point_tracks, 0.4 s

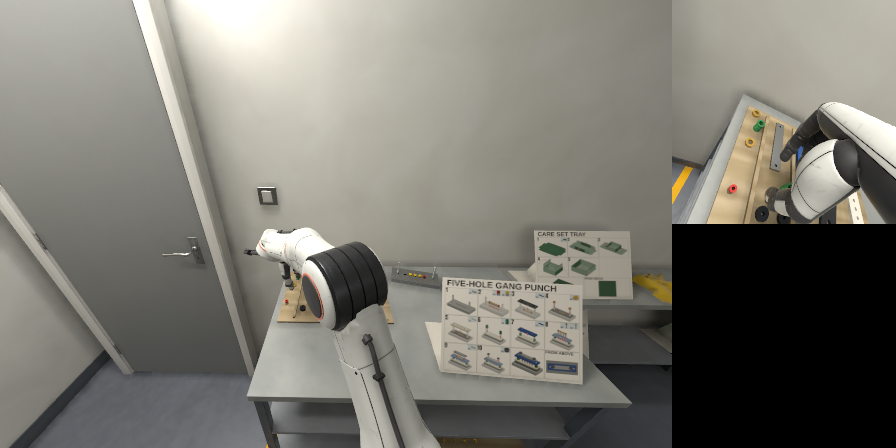R -168 229 917, 2 89 46, 27 -45 85, 27, tips 21 33 176, 21 100 178, 9 62 105, -14 57 94, -30 55 84. Base. Camera 756, 0 -89 -46
0: (290.7, 254.9, 0.861)
1: (291.4, 282.8, 0.897)
2: (296.3, 275.2, 0.937)
3: (0.021, 0.033, 0.176)
4: (0.021, 0.100, 0.178)
5: (0.009, 0.062, 0.105)
6: (-0.014, 0.057, 0.094)
7: (-0.030, 0.055, 0.084)
base: (0.000, 0.000, 0.000)

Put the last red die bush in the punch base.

0: (280.7, 268.0, 0.876)
1: (281.4, 295.1, 0.911)
2: (286.7, 287.2, 0.951)
4: (0.022, 0.099, 0.178)
6: (-0.014, 0.057, 0.093)
